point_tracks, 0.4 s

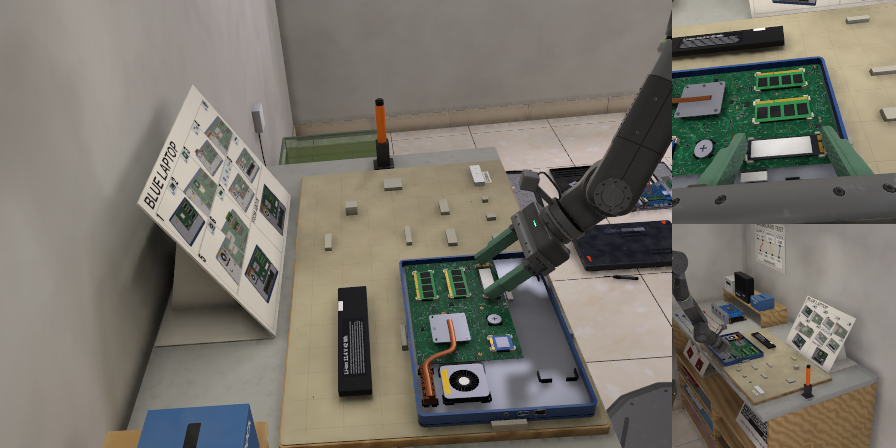R 239 77 1062, -70 59 40, 1 -55 83, 79. Base. Camera 724, -10 -83 -55
0: (551.2, 226.9, 1.014)
1: (493.5, 292.3, 1.021)
2: (482.3, 253.6, 1.103)
base: (0.000, 0.000, 0.000)

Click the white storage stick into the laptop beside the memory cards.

0: (549.6, 226.3, 1.015)
1: (493.9, 295.7, 1.017)
2: (481.1, 251.1, 1.111)
